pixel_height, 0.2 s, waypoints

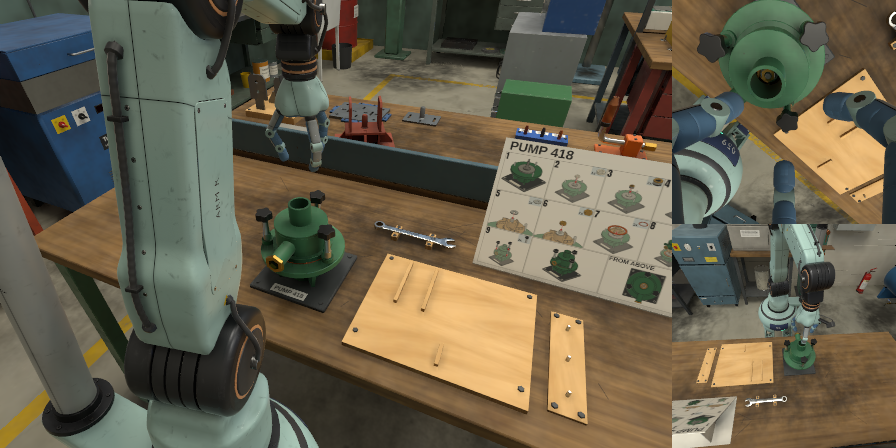R -67 358 684, -1 100 0, 99 1 -10, 65, tips 0 -41 147, 35 20 147, -35 20 146. Base. Camera 653, -1 61 79, 100 2 0

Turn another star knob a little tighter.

done
